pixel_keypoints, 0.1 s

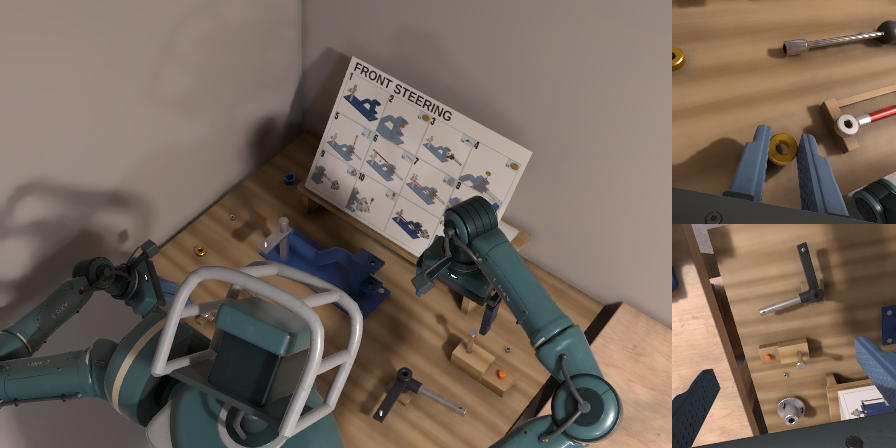R 187 132 1475, -2 65 76, -79 -47 38, 110. L -308 146 1857, 67 25 70, 36 71 -60, 23. Base. Camera 1533, 2 -65 -76

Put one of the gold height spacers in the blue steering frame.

R625552500 L307581487355604494352593487
